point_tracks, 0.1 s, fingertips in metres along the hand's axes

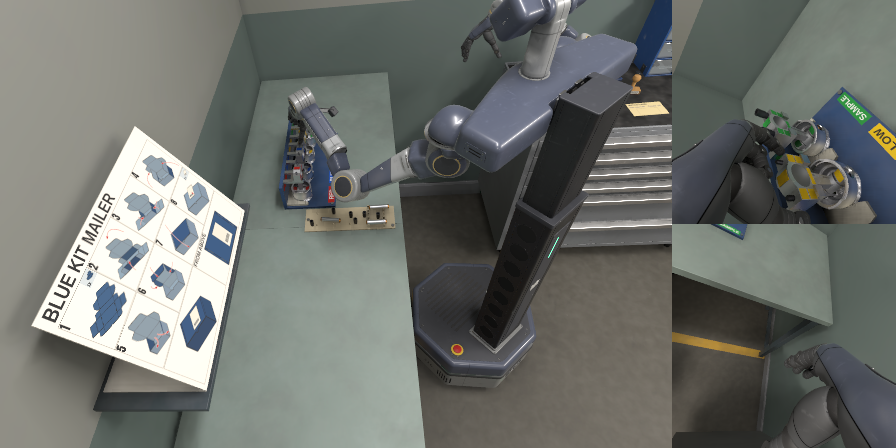R 521 -599 1518, 32 69 65, -84 -11 53, 96, tips 15 -12 123, 21 106 124, 4 106 125, -13 107 122, -28 104 102. L -122 -325 1507, -18 62 76, -2 77 -63, 48, tips 15 -4 124, 15 -89 126, 7 -43 74, -10 -40 65, -21 -39 59. Base. Camera 1074, -9 -63 -77
0: (477.4, 22.0, 1.440)
1: (497.8, 53.8, 1.488)
2: (464.5, 57.0, 1.549)
3 thumb: (0.015, -0.012, 0.123)
4 index: (0.021, 0.106, 0.124)
5 middle: (0.004, 0.106, 0.125)
6 ring: (-0.013, 0.107, 0.122)
7 little: (-0.028, 0.104, 0.102)
10: (304.8, 103.0, 1.415)
11: (300.0, 137.5, 1.485)
12: (301.3, 125.4, 1.528)
13 thumb: (0.015, -0.004, 0.124)
14 index: (0.015, -0.089, 0.126)
15 middle: (0.007, -0.043, 0.074)
16 ring: (-0.010, -0.040, 0.065)
17 little: (-0.021, -0.039, 0.059)
base: (0.000, 0.000, 0.000)

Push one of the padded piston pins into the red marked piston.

0: (477.3, 22.0, 1.440)
1: (497.7, 53.8, 1.487)
2: (464.5, 57.0, 1.549)
10: (305.1, 100.1, 1.406)
11: (300.3, 134.9, 1.476)
12: (301.6, 122.8, 1.519)
14 index: (0.015, -0.090, 0.126)
17 little: (-0.021, -0.039, 0.060)
